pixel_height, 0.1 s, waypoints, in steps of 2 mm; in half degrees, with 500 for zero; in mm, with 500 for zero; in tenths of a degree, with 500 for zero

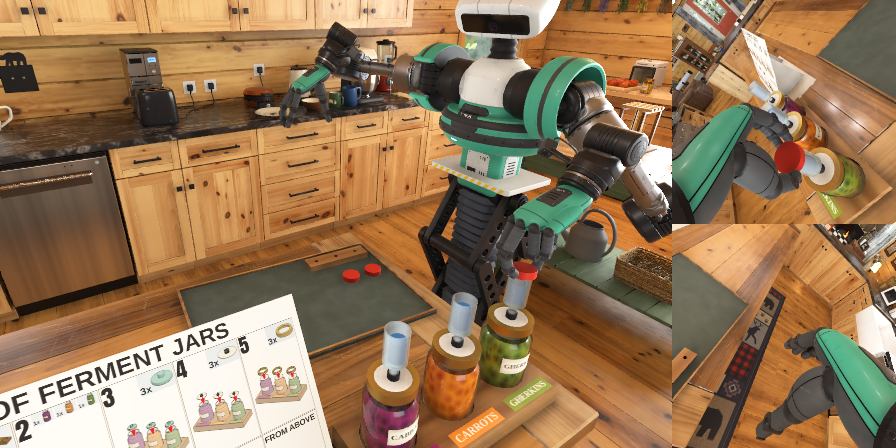R -69 276 1127, 0 100 1, -89 0 -46, 96, tips 15 -12 123, 21 106 124, 4 106 125, -13 107 122, -28 104 102. L 299 368 579, -5 99 -10, 94 8 34, 36, tips 15 -20 124, 24 -70 126, 6 -71 125, -10 -43 56, -22 -42 51. Base. Camera 1547, 0 46 89, 100 -1 0

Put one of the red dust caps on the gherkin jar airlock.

R307119636500500500500t500500500 L521266588500500500485t501486497i499506499m500506499r500501500l501501501 B500500501
